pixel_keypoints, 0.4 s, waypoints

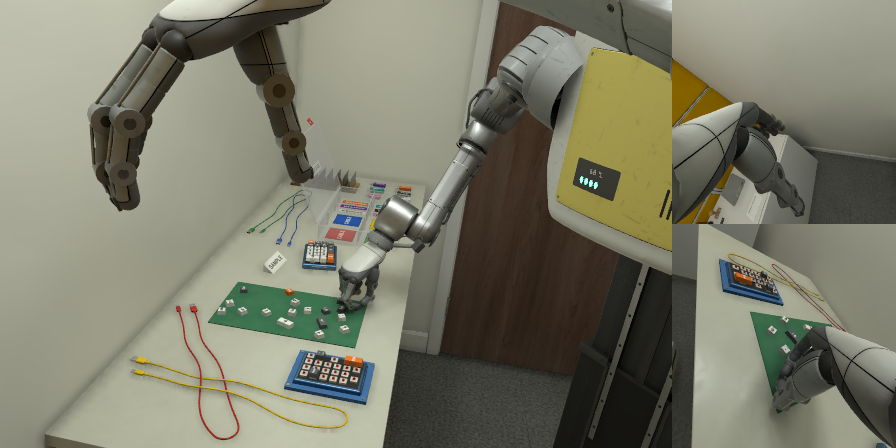R 53 193 1299, -5 91 40, -81 19 -55, 1, tips 18 38 123, 19 63 124, 7 48 74, -11 44 66. L -83 -37 378, -7 92 39, 87 -14 47, 104, tips 9 10 133, 25 -112 135, 6 -113 135, -11 -113 131. Base. Camera 697, 7 -92 -39

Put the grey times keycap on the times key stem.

R525548497524614496519617499t501507497i501493497m500500496r500501495 L376138501 B500500500
